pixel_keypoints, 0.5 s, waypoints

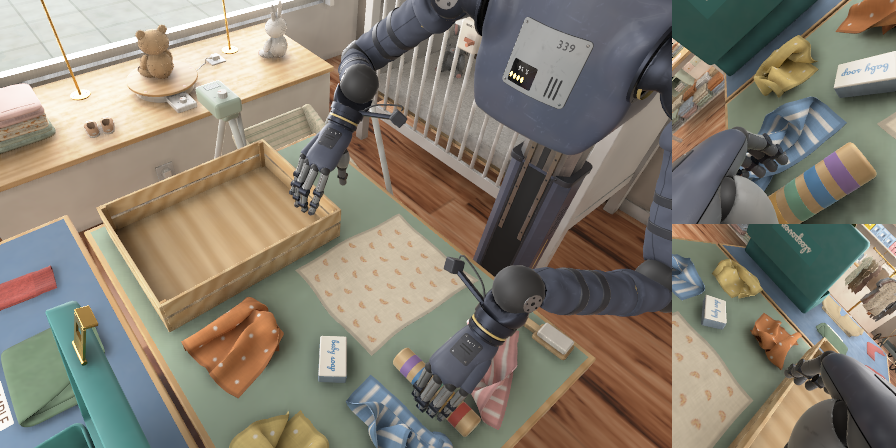R -18 -61 944, -8 74 67, -56 52 -64, 96, tips 15 -12 123, 21 106 124, 4 106 125, -13 107 122, -28 104 102. L 173 270 793, -3 69 72, 77 -45 46, 70, tips 15 -4 124, 21 -89 126, 4 -90 125, -12 -90 122, -28 -91 108. Base. Camera 1604, 3 -69 -72

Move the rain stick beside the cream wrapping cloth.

R494378500t500500500r500500500 L612696526616721524578771522t500500500i500500500m500500500r500500500 B500500500
